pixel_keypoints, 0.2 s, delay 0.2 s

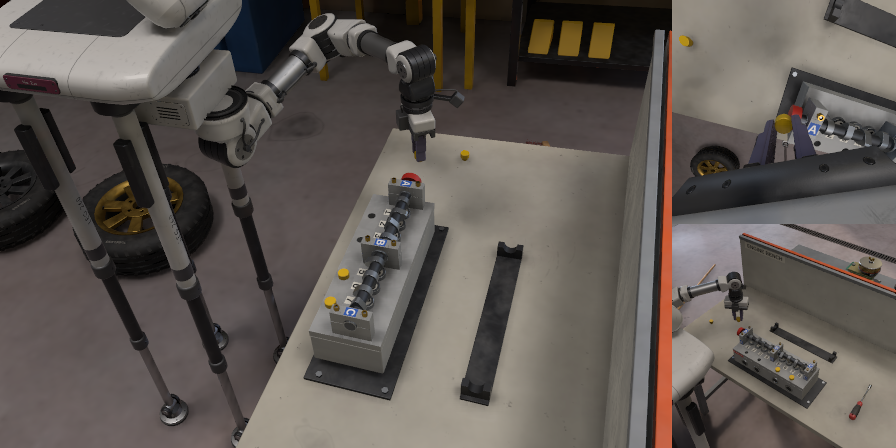R 187 -162 1549, 11 72 68, 18 66 -73, 22. Base. Camera 1997, -11 -73 -68

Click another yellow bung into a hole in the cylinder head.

R543347475544408474547421478 B500500500
